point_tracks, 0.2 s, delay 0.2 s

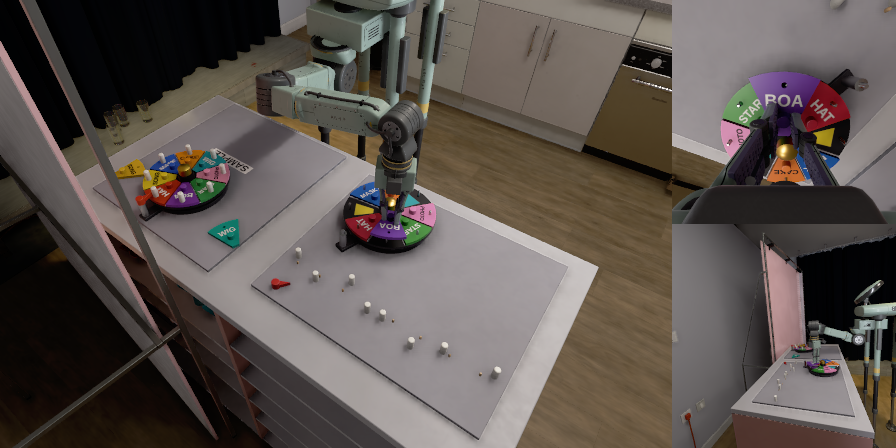R 128 -25 1066, 1 69 72, -99 -11 11, 15. Base. Camera 855, -1 -69 -72
0: (394.4, 172.3, 0.980)
1: (397.6, 213.1, 1.064)
2: (382.4, 211.5, 1.068)
base: (0.000, 0.000, 0.000)

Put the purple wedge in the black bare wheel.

0: (392.5, 172.9, 0.986)
1: (392.7, 213.0, 1.071)
2: (383.9, 212.2, 1.073)
